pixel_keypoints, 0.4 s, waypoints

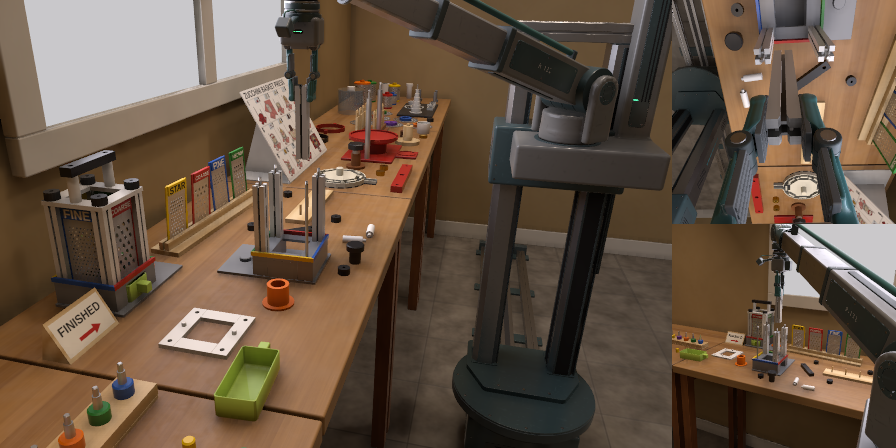R -63 -246 1037, -2 93 38, -97 -10 20, 21. Base. Camera 508, 2 -93 -37

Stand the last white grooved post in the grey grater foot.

R469210422478320425460318425 B500500500
